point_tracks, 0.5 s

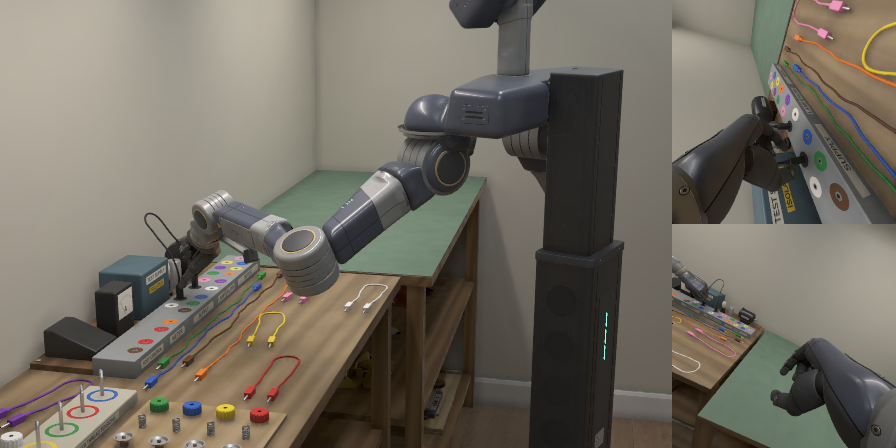R 266 -144 2434, -38 92 5, -91 -39 15, 14, tips 15 26 125, 15 67 125, 6 44 74, -10 40 66, -21 39 60. L -306 114 2087, -57 75 34, -24 24 -94, 13, tips 16 -27 124, 15 -67 125, 6 -43 73, -10 -40 66, -22 -39 58. Base. Camera 681, 0 -97 -24
0: (465.5, 116.8, 2.428)
1: (452.6, 165.9, 2.432)
2: (439.3, 160.5, 2.437)
3: (0.015, 0.026, 0.125)
4: (0.015, 0.067, 0.125)
5: (0.006, 0.044, 0.074)
6: (-0.010, 0.040, 0.066)
7: (-0.021, 0.039, 0.060)
10: (217.2, 235.0, 2.046)
11: (183.4, 280.9, 2.071)
12: (189.3, 276.2, 2.102)
13: (0.016, -0.027, 0.124)
14: (0.015, -0.067, 0.125)
15: (0.006, -0.043, 0.073)
16: (-0.010, -0.040, 0.066)
17: (-0.022, -0.039, 0.058)
base: (0.000, 0.000, 0.000)

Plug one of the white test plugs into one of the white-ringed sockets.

0: (465.1, 117.0, 2.428)
1: (452.3, 166.1, 2.432)
2: (439.0, 160.7, 2.437)
10: (220.5, 190.2, 2.010)
11: (195.3, 244.5, 2.027)
12: (199.5, 240.0, 2.059)
15: (0.006, -0.043, 0.074)
16: (-0.010, -0.041, 0.065)
17: (-0.022, -0.039, 0.060)
